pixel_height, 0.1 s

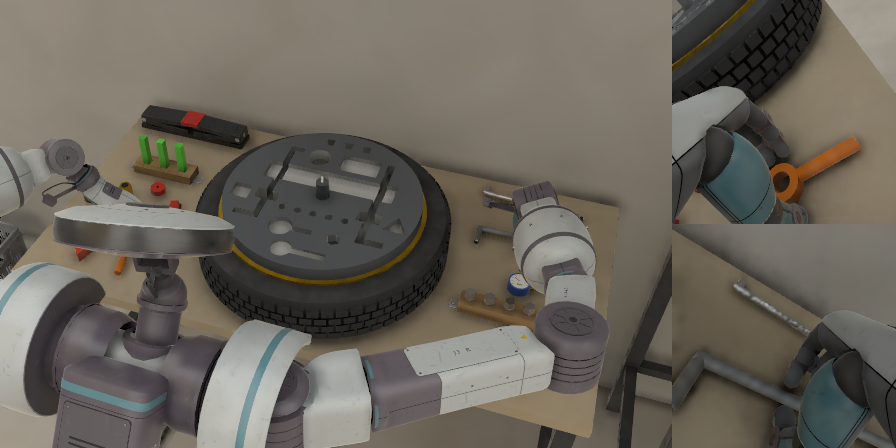R 442 1355 1340, -1 100 0, 42 0 91, 12, tips 24 35 133, 26 81 135, 8 54 93. L -481 1338 1317, -1 100 -1, -99 -1 10, 58, tips 22 -19 153, 30 -98 155, 6 -98 155. Base. Camera 1359, 0 70 72, 100 0 0

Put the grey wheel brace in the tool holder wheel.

R521239003500500500497t500504500i500496500m500500500 L127240021500500500501t500501500i500500500m500501500
